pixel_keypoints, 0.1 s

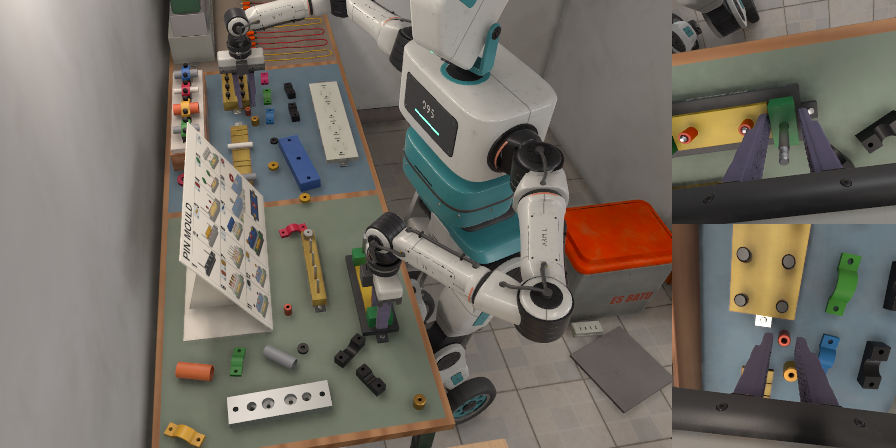R -269 -367 1806, 0 68 73, 99 -12 11, 28. L 94 194 1288, 0 69 73, 16 72 -68, 37. Base. Camera 1110, 0 -69 -73

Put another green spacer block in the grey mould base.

R406265500 L545580498545650496539614500 B500500500
